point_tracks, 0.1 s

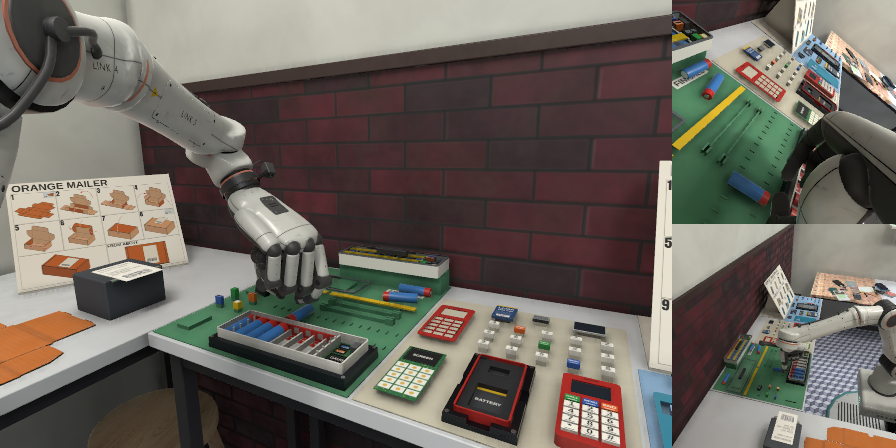R -78 130 694, -2 97 23, 85 14 -51, 8, tips 25 46 155, 25 87 157, 9 63 99, -14 58 87, -31 56 79. Base. Camera 309, -3 -98 -20
0: (287.9, 231.2, 0.666)
1: (281.6, 299.2, 0.701)
2: (294.8, 303.1, 0.687)
3: (0.025, 0.046, 0.155)
4: (0.025, 0.087, 0.157)
5: (0.009, 0.063, 0.099)
6: (-0.014, 0.058, 0.087)
7: (-0.031, 0.056, 0.079)
base: (0.000, 0.000, 0.000)

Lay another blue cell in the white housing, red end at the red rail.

0: (292.5, 237.1, 0.699)
1: (289.8, 303.2, 0.730)
2: (302.1, 306.1, 0.716)
3: (0.024, 0.047, 0.155)
5: (0.009, 0.063, 0.102)
6: (-0.014, 0.057, 0.093)
7: (-0.030, 0.056, 0.083)
